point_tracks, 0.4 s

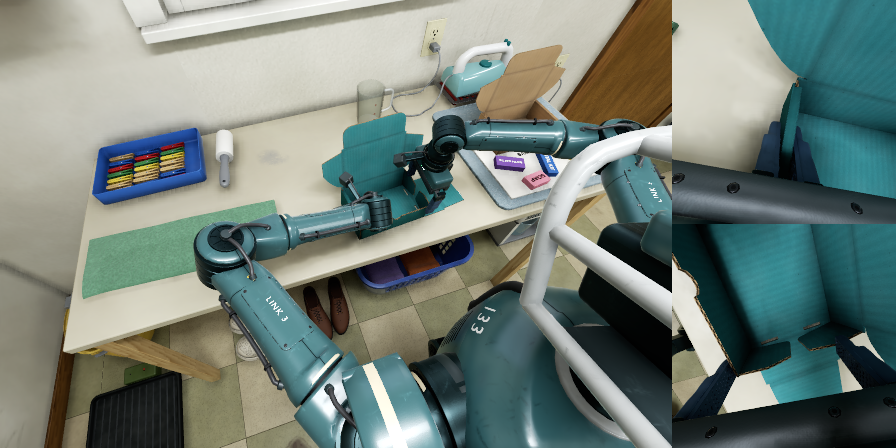R 223 -89 809, -3 44 90, -29 -86 41, 110. L 35 -40 822, -22 -9 97, 93 -33 18, 10. Base. Camera 705, -2 -54 -84
0: (433.7, 161.1, 0.701)
1: (429.7, 210.1, 0.782)
2: (409.7, 169.9, 0.836)
10: (361.8, 210.2, 0.705)
11: (353.0, 206.3, 0.824)
12: (342.8, 209.8, 0.819)
base: (0.000, 0.000, 0.000)

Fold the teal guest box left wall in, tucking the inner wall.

0: (432.4, 163.1, 0.712)
1: (428.5, 209.6, 0.792)
2: (410.6, 175.6, 0.843)
10: (361.4, 209.9, 0.705)
11: (352.4, 206.2, 0.825)
12: (342.8, 209.5, 0.819)
